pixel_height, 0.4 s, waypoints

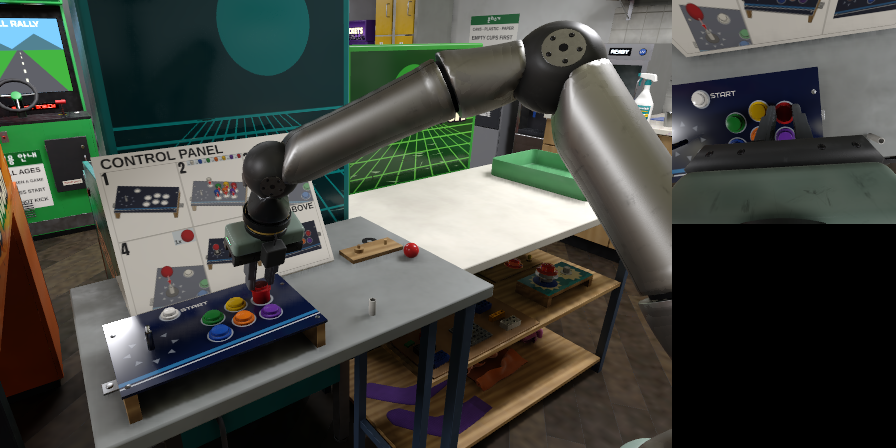R -130 366 650, -19 92 33, 86 0 51, 23. Base. Camera 456, 0 38 92, 100 1 0

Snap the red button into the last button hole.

R260288070500500500477 B500500500
